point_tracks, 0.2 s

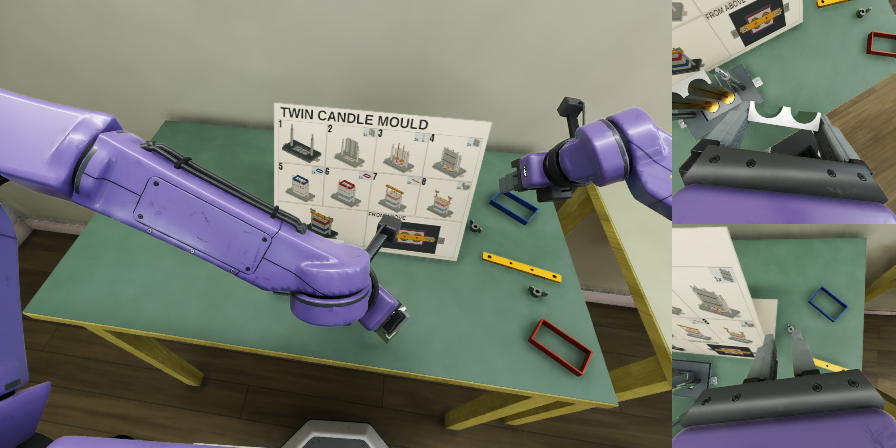R 328 -73 601, -4 8 100, 100 -7 5, 24. L 64 116 513, 34 28 90, 67 60 -44, 88. Base. Camera 1494, 0 -60 -80
0: (561.0, 166.3, 0.482)
1: (501.8, 183.8, 0.600)
2: (524.8, 182.3, 0.603)
10: (353.7, 288.7, 0.406)
11: (401.9, 321.6, 0.490)
12: (351.9, 273.7, 0.537)
base: (0.000, 0.000, 0.000)

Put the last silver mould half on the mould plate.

0: (561.1, 166.3, 0.482)
1: (501.8, 183.8, 0.600)
2: (524.8, 182.3, 0.603)
10: (336.4, 280.1, 0.420)
11: (381.6, 301.8, 0.515)
12: (331.6, 269.5, 0.549)
base: (0.000, 0.000, -0.001)
